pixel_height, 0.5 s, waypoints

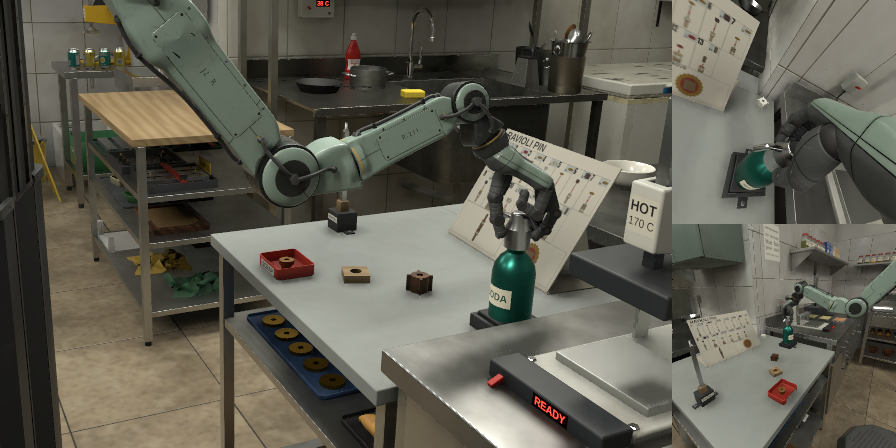R 347 457 1399, 0 100 0, 100 0 5, 41, tips 13 25 148, 33 83 150, 8 87 151, -13 52 67. Base. Camera 663, 1 31 95, 100 -4 0

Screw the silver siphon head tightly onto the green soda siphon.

R519209241500501500525t505489500i497519499m500513499r500496509 B500500500
